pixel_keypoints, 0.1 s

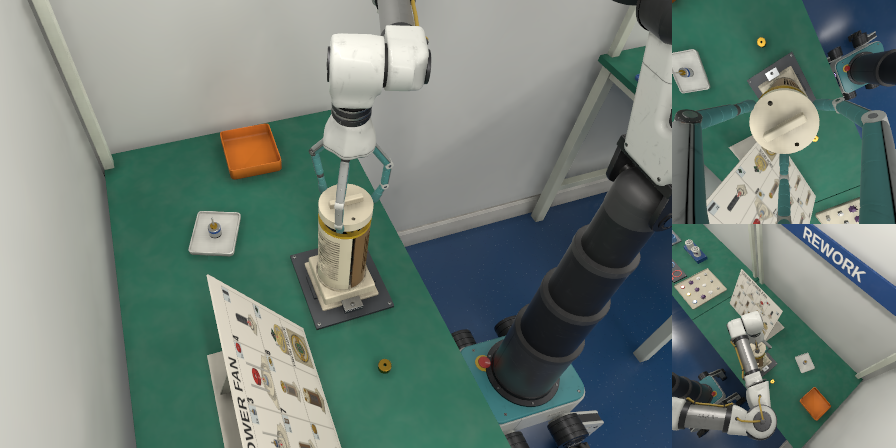R 17 -35 966, -3 63 77, 75 52 -40, 92, tips 0 -51 199, 46 26 200, -46 27 200. Base. Camera 979, 3 -63 -78

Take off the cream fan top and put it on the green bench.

R512385486489440484530482490t500514499i482490498m518489498 B500500500
